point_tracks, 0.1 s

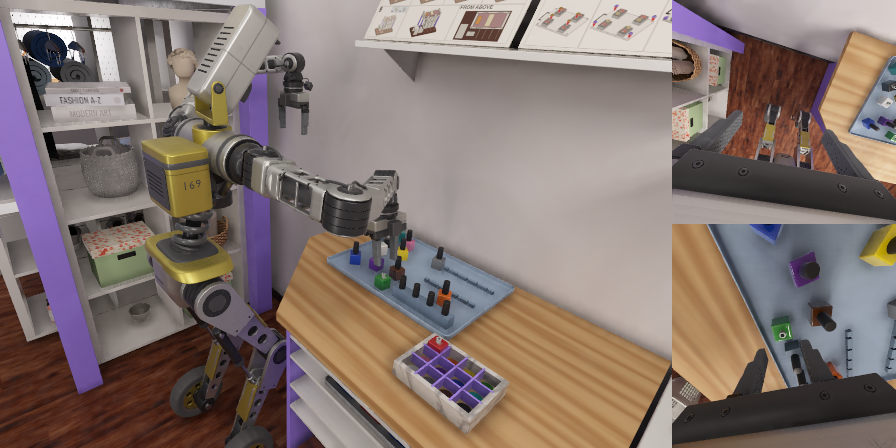R 133 92 1054, 4 95 32, 80 -22 55, 47. L -148 -333 1354, -5 90 43, 69 35 -64, 110. Base. Camera 628, 5 -90 -43
0: (384.3, 214.6, 1.016)
1: (375.2, 260.6, 1.035)
2: (393.6, 253.9, 1.072)
10: (292.3, 90.5, 1.302)
11: (304.2, 130.4, 1.313)
12: (280.9, 123.3, 1.396)
base: (0.000, 0.000, 0.000)

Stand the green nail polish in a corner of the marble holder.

0: (382.9, 223.3, 1.029)
1: (373.5, 268.5, 1.048)
2: (392.0, 261.9, 1.084)
